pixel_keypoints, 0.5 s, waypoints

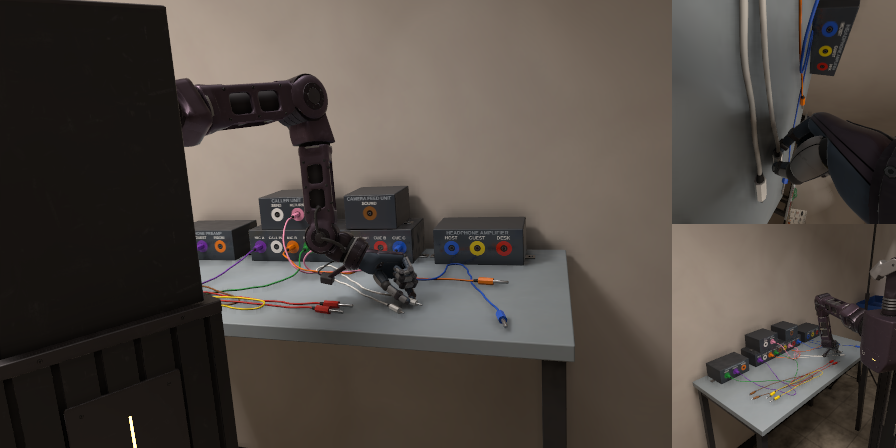R 136 140 1046, 48 70 -53, 84 -17 52, 0, tips 11 31 104, 19 49 106, 5 37 58, -8 34 53, -18 33 47. Base. Camera 363, -8 -98 -19

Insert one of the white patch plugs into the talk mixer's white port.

R538520495565592493575587496t503507498i496491497m500500496r500500496l500500497 B500500500
